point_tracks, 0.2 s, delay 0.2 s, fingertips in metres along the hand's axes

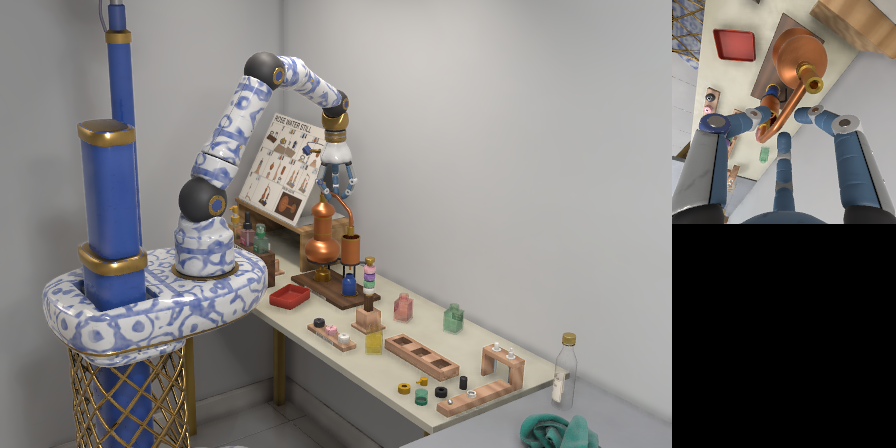R 1 -84 2458, 2 96 29, 84 -17 52, 30, tips 0 -26 146, 19 11 145, -19 11 145. Base. Camera 996, 1 -95 -32
0: (334.8, 150.1, 2.423)
1: (327.9, 194.0, 2.445)
2: (343.1, 191.2, 2.471)
3 thumb: (0.000, -0.026, 0.146)
4 index: (0.019, 0.011, 0.145)
5 middle: (-0.019, 0.011, 0.145)
base: (0.000, 0.000, 0.000)

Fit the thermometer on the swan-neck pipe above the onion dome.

0: (334.8, 149.8, 2.423)
1: (326.2, 194.0, 2.442)
2: (344.7, 190.6, 2.474)
3 thumb: (0.000, -0.029, 0.146)
4 index: (0.023, 0.014, 0.147)
5 middle: (-0.024, 0.013, 0.147)
